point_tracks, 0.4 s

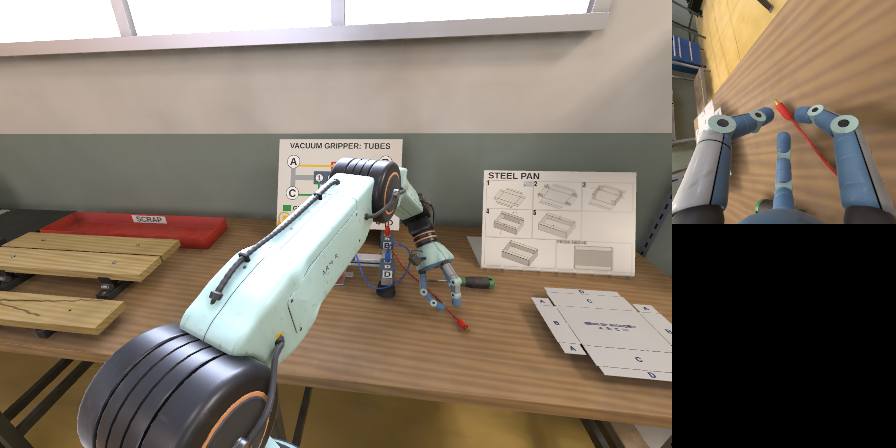R 280 190 746, 28 91 -30, -21 37 90, 28, tips 0 -22 147, 19 11 146, -20 11 146. Base. Camera 578, -3 -88 -47
0: (431.0, 254.7, 0.782)
1: (455.2, 299.6, 0.724)
2: (444.3, 302.3, 0.768)
3: (0.000, -0.022, 0.147)
4: (0.019, 0.011, 0.146)
5: (-0.020, 0.011, 0.146)
base: (0.000, 0.000, 0.000)

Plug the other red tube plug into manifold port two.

0: (440.3, 263.6, 0.775)
1: (464.2, 310.1, 0.716)
2: (453.0, 312.1, 0.760)
4: (0.019, 0.012, 0.146)
5: (-0.019, 0.011, 0.146)
